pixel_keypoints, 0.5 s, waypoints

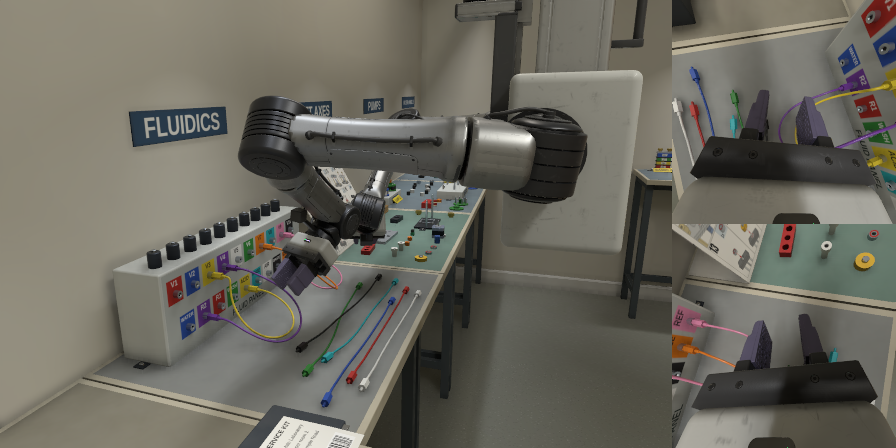R 78 32 1342, 2 36 93, 100 -1 -2, 36. L -93 114 975, -56 73 -40, -71 -17 69, 36. Base. Camera 494, -2 -97 -25

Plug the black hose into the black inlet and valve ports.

R530532522533552522552554508 L489577529453644508477654519 B500500500
